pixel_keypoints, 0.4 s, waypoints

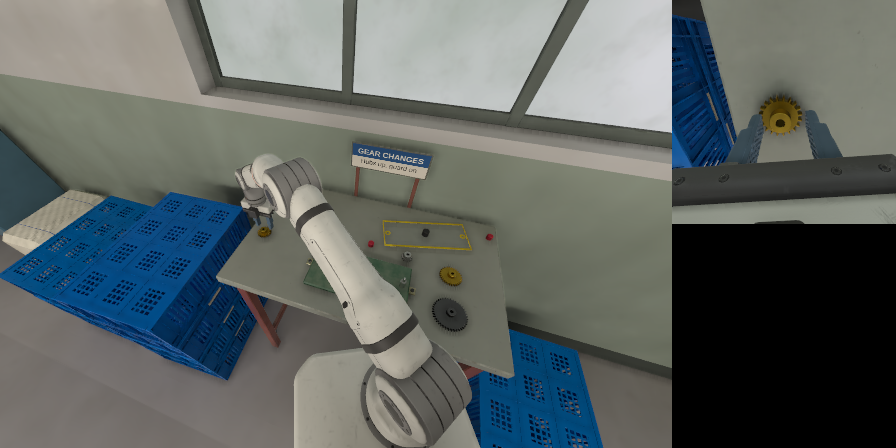R -276 1 955, 1 67 74, 95 23 -22, 44. Base. Camera 753, 0 -67 -74

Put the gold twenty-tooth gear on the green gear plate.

R420472512425504506431507516 B500500500
